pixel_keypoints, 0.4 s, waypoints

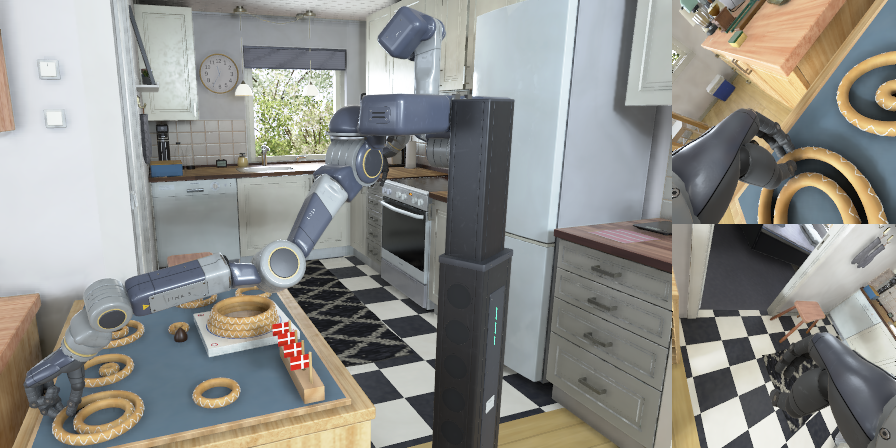R 148 -151 1797, 0 97 23, -87 -11 48, 23, tips 15 28 124, 24 66 125, 6 65 125, -10 40 66, -22 39 60. L -488 331 884, 1 97 23, 100 1 -5, 9, tips 15 -35 124, 24 -59 125, 7 -58 125, -10 -40 66, -22 -39 60. Base. Camera 547, -1 -97 -22

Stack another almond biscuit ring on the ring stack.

R540387500544437501535436498t500500500i500500500m500500500r500500499l500500500 L218676498233769497223768497t502477492i498511496m499512495r500500495l501499496
